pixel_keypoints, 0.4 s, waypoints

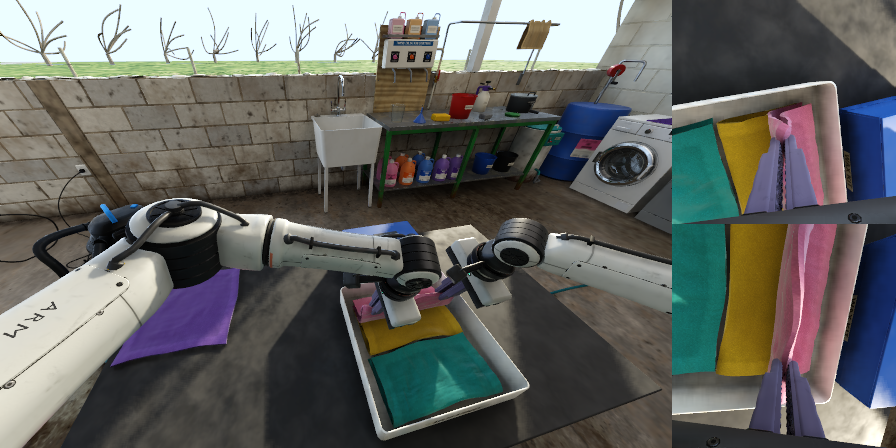R 270 174 566, -7 56 82, -21 -82 54, 6. L 95 199 534, -7 56 82, -21 -82 54, 4. Base. Head 0 37. Camera 574, 0 -80 -61

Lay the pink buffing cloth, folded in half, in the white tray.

R636598487610629489605609495 L555624486539635488542647496
